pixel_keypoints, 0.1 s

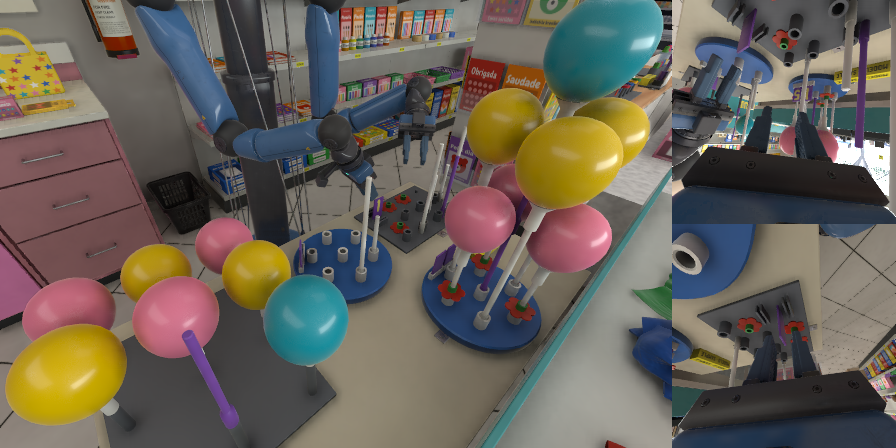R 91 -88 839, 42 51 75, -53 -53 66, 24. L 212 -176 820, -12 95 -29, 99 9 -11, 34. Base. Camera 1314, 1 -79 -62

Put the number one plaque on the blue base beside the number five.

R522408499542456504531446502 L579345500 B500500500
